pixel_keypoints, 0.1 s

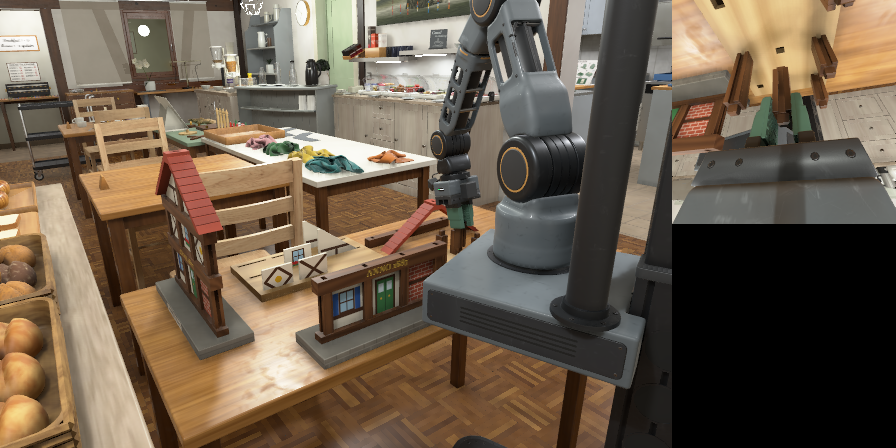R 298 -4 1129, 17 98 12, 85 -21 49, 19. Base. Camera 521, -4 -94 -33

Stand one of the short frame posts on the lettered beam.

R617385482622463486627460478 B500500500
